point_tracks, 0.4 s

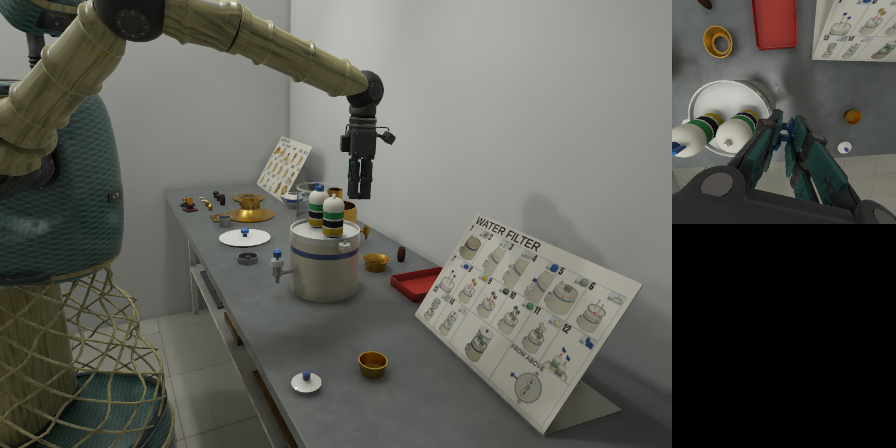R 56 -81 1053, -4 95 30, 10 31 -95, 15. Base. Camera 557, 4 -95 -31
0: (360.8, 139.2, 1.017)
1: (357.0, 187.8, 1.070)
2: (359.2, 191.2, 1.036)
base: (0.000, 0.000, 0.000)

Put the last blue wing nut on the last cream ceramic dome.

0: (339.4, 126.7, 1.064)
1: (336.0, 174.3, 1.110)
2: (338.9, 175.9, 1.092)
